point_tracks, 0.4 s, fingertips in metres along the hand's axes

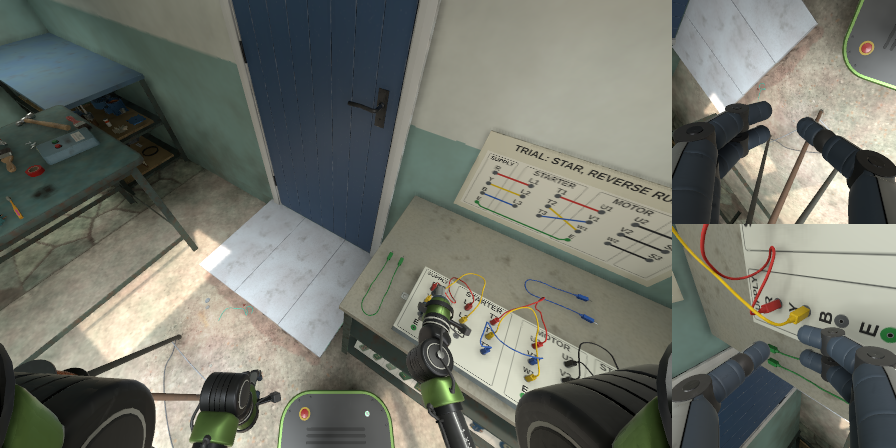R 276 221 772, 24 -1 97, -37 92 10, 24, tips 0 -21 145, 12 20 147, -12 20 147. L -221 448 733, -7 20 98, 16 97 -19, 21, tips 0 20 145, 12 -19 147, -12 -19 147. Base. Head 0 53. Camera 1661, 0 -61 -80
0: (435.8, 313.5, 0.656)
1: (433.8, 292.8, 0.770)
2: (427.6, 306.4, 0.774)
3 thumb: (0.000, -0.021, 0.145)
4 index: (0.012, 0.020, 0.147)
5 middle: (-0.012, 0.020, 0.147)
10: (242.8, 406.9, 0.616)
11: (255.3, 394.5, 0.729)
12: (253.8, 378.1, 0.737)
13 thumb: (0.000, 0.020, 0.145)
14 index: (0.012, -0.019, 0.147)
15 middle: (-0.012, -0.019, 0.147)
base: (0.000, 0.000, 0.000)
head: (0.000, 0.921)

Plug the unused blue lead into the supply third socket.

0: (443.3, 294.6, 0.665)
1: (440.9, 275.8, 0.778)
2: (427.0, 282.5, 0.787)
10: (242.8, 406.8, 0.616)
11: (255.4, 394.3, 0.729)
12: (253.9, 378.0, 0.737)
15 middle: (-0.012, -0.020, 0.147)
